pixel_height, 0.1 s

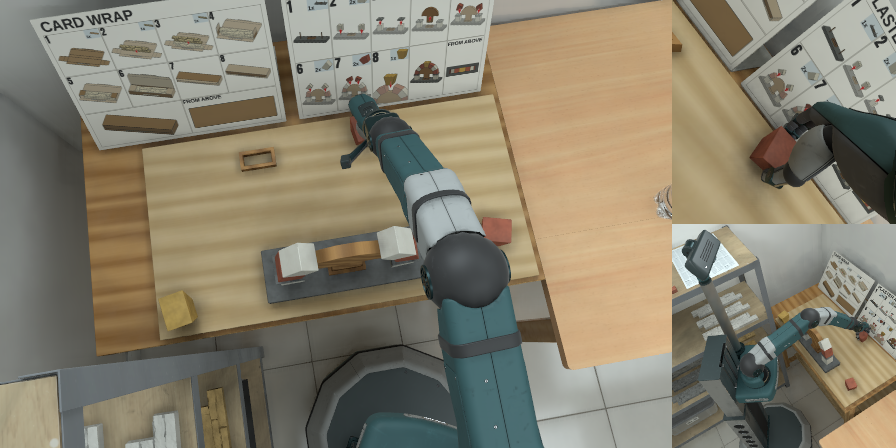R 68 1041 447, 9 100 4, -33 0 94, 51, tips 15 11 125, 21 77 125, 4 78 125. Base. Camera 1087, 1 98 22, 100 -1 0

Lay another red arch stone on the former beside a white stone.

R362127046508478485485t500503500i500497500m500499500 B500500500
